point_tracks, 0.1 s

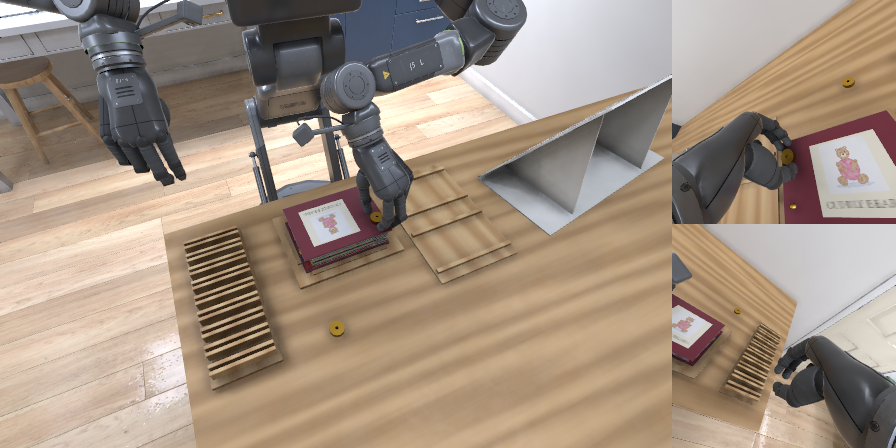R -241 -82 521, 0 62 79, 32 75 -59, 10, tips 15 34 124, 24 59 125, 7 59 125, -10 40 66, -22 39 60. L 74 -16 640, 1 63 78, -63 -60 49, 27, tips 15 -26 124, 23 -68 125, 6 -68 125, -10 -40 66, -22 -39 59. Base. Camera 556, 0 -62 -79
0: (135.4, 93.7, 0.427)
1: (171.4, 160.8, 0.530)
2: (172.4, 174.1, 0.512)
3: (0.015, 0.034, 0.124)
4: (0.024, 0.059, 0.125)
5: (0.007, 0.059, 0.125)
6: (-0.010, 0.040, 0.066)
7: (-0.022, 0.039, 0.060)
10: (381.7, 163.9, 0.547)
11: (366.8, 206.8, 0.652)
12: (384.6, 222.0, 0.629)
13: (0.015, -0.026, 0.124)
14: (0.023, -0.068, 0.125)
15: (0.006, -0.068, 0.125)
16: (-0.010, -0.040, 0.066)
17: (-0.022, -0.039, 0.059)
base: (0.000, 0.000, 0.000)

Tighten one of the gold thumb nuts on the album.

0: (135.7, 93.5, 0.427)
1: (171.6, 160.7, 0.530)
2: (172.6, 173.9, 0.512)
3: (0.016, 0.034, 0.125)
5: (0.007, 0.060, 0.125)
7: (-0.021, 0.039, 0.059)
10: (381.0, 164.5, 0.548)
11: (366.5, 207.4, 0.653)
12: (385.5, 221.6, 0.631)
13: (0.016, -0.026, 0.124)
16: (-0.010, -0.040, 0.065)
17: (-0.021, -0.039, 0.059)
